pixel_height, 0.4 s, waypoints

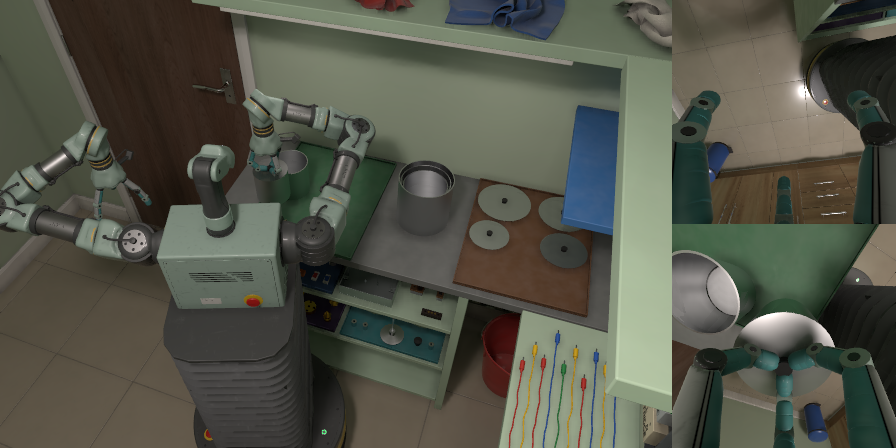R -238 1138 1272, 0 100 0, -42 0 -91, 12, tips 0 -15 131, 13 6 130, -11 7 131. L -671 1141 1151, 0 100 0, 100 0 0, 142, tips 0 82 147, 71 -41 147, -71 -41 147. Base. Camera 1351, -2 74 68, 100 3 0

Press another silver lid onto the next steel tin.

R274144269500500500488t500512492i483491487m517490487 L119201210500500500500 B500499500
